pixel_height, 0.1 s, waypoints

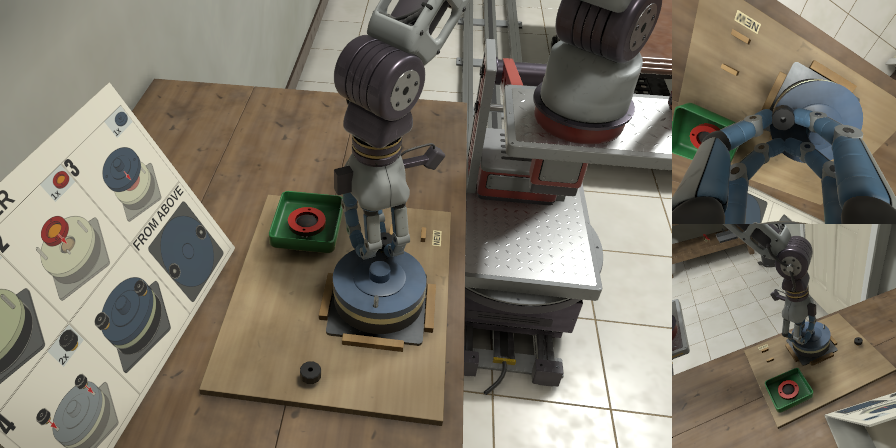R 48 630 655, 1 100 0, 36 0 -93, 19, tips 18 -18 146, 18 17 146, -18 7 143, -18 -6 143. Base. Camera 720, 0 67 74, 100 0 0

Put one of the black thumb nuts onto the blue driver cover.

R371238090500535500486t500511496i500483494m500496498r500504498 B500500500
